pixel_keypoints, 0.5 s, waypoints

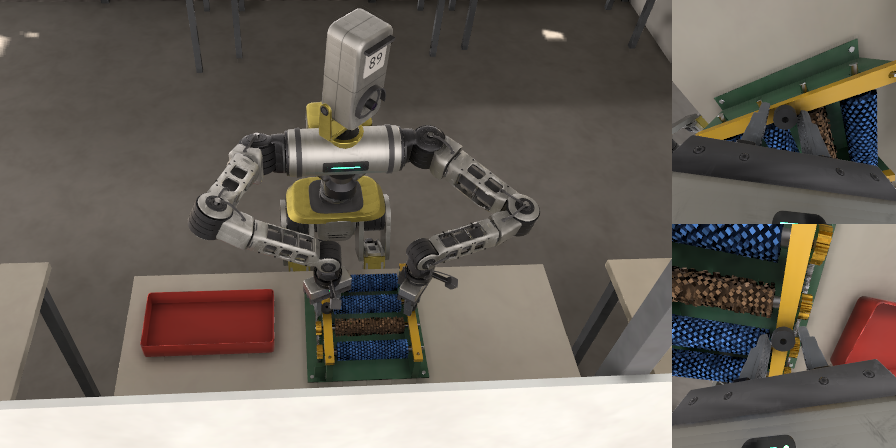R -24 214 1713, -3 66 75, -89 32 -31, 39. L 198 209 1728, -3 66 75, -52 63 -58, 39. Base. Camera 2346, 3 -66 -75

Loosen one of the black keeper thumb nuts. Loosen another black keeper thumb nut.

R491581500499631488480613512 L580577500563617510586620490 B500500500
